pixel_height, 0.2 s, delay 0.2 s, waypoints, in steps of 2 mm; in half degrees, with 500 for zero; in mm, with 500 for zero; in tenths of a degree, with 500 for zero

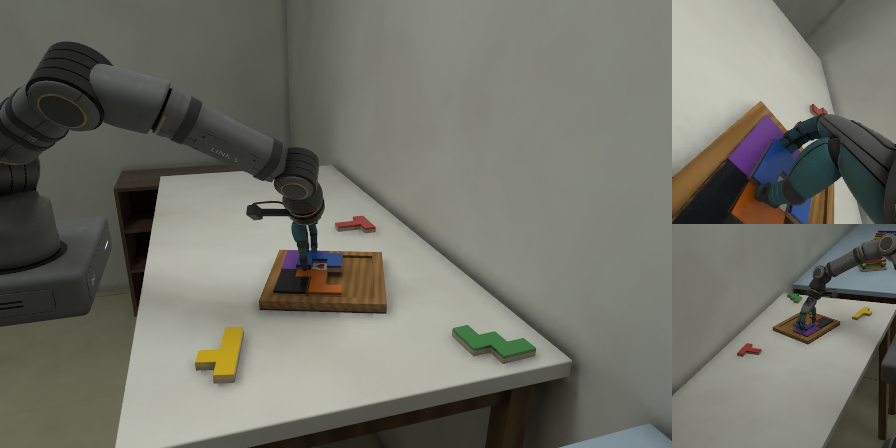R -53 370 813, 6 100 1, 7 -1 100, 51, tips 13 8 104, 18 70 105, 4 71 106. Base. Camera 1188, 0 35 94, 100 0 0

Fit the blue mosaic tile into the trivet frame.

R306256409499499500506t500497500i500503500m500504500 B500500500
